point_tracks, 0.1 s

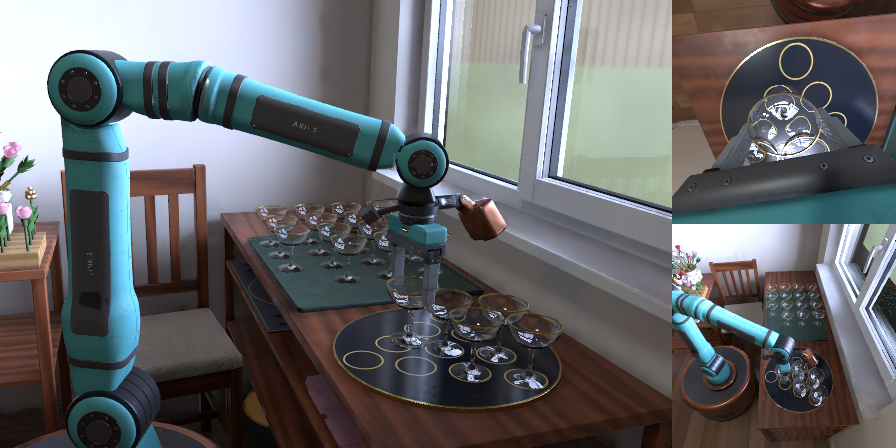R 132 110 1117, -4 97 26, -45 -25 86, 86. Base. Camera 1295, 3 -97 -25
0: (416.0, 219.7, 1.085)
1: (429.0, 297.4, 1.071)
2: (394.9, 277.0, 1.162)
base: (0.000, 0.000, 0.000)

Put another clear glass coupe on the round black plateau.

0: (422.8, 231.0, 1.080)
1: (435.5, 308.7, 1.067)
2: (402.6, 288.5, 1.155)
